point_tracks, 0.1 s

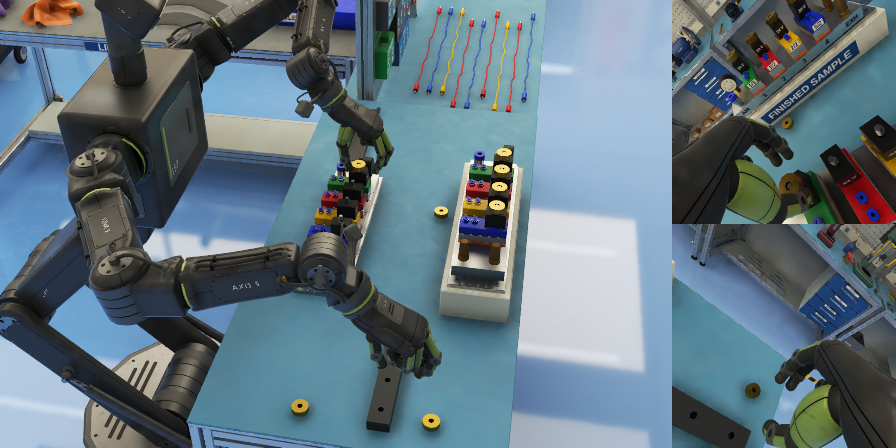R 96 206 1333, 4 78 62, 98 10 -19, 41, tips 15 19 124, 24 74 125, 6 75 125, -10 40 66, -22 39 59. L 53 -119 1782, 4 78 62, -97 -11 21, 38, tips 25 -22 124, 24 -74 125, 6 -75 125, -10 -40 66, -22 -39 60. Base. Camera 1122, -3 -79 -62
0: (400.6, 303.3, 1.258)
1: (379.9, 360.0, 1.338)
2: (420.7, 365.3, 1.327)
3: (0.015, 0.019, 0.124)
4: (0.024, 0.074, 0.125)
5: (0.006, 0.075, 0.125)
6: (-0.010, 0.040, 0.066)
7: (-0.022, 0.039, 0.059)
10: (360.4, 110.7, 1.707)
11: (347.6, 161.4, 1.788)
12: (376.2, 164.4, 1.776)
13: (0.025, -0.022, 0.124)
14: (0.024, -0.074, 0.125)
15: (0.006, -0.075, 0.125)
16: (-0.010, -0.040, 0.066)
17: (-0.022, -0.039, 0.060)
base: (0.000, 0.000, 0.000)

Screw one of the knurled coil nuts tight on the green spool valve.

0: (401.6, 303.2, 1.259)
1: (380.8, 359.9, 1.339)
2: (421.4, 365.3, 1.328)
5: (0.006, 0.074, 0.125)
7: (-0.021, 0.039, 0.059)
10: (356.7, 109.7, 1.710)
11: (342.7, 160.1, 1.792)
12: (373.8, 163.4, 1.779)
13: (0.019, -0.016, 0.125)
14: (0.024, -0.073, 0.125)
15: (0.006, -0.074, 0.125)
17: (-0.021, -0.039, 0.060)
base: (0.000, 0.000, 0.001)
